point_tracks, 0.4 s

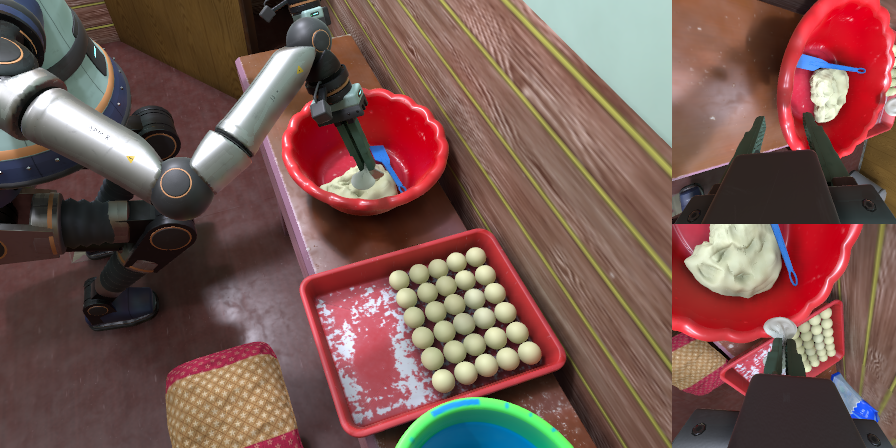R 52 -105 874, 40 72 56, 88 -15 -45, 4. L -25 -314 1080, 26 87 42, 39 30 -87, 46. Camera 838, -1 -59 -81
0: (337.2, 103.0, 0.807)
1: (358.7, 163.7, 0.880)
2: (371.1, 160.9, 0.869)
10: (307.7, 18.1, 1.030)
11: (329.1, 77.2, 1.051)
12: (317.7, 75.7, 1.109)

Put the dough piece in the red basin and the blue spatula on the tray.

0: (330.1, 85.5, 0.889)
1: (352.6, 146.0, 0.946)
2: (365.4, 139.7, 0.941)
